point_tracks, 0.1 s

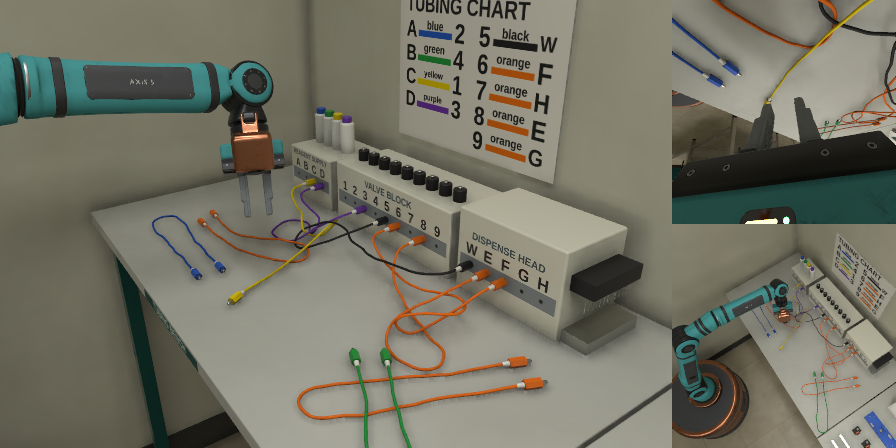R -141 -26 1074, 12 99 -5, 98 -11 14, 27. Camera 1384, -3 -91 -42
0: (250.2, 143.2, 1.080)
1: (244.2, 209.8, 1.070)
2: (270.4, 207.1, 1.077)

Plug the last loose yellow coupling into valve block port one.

0: (249.8, 146.0, 1.065)
1: (242.2, 213.4, 1.056)
2: (268.8, 211.2, 1.061)
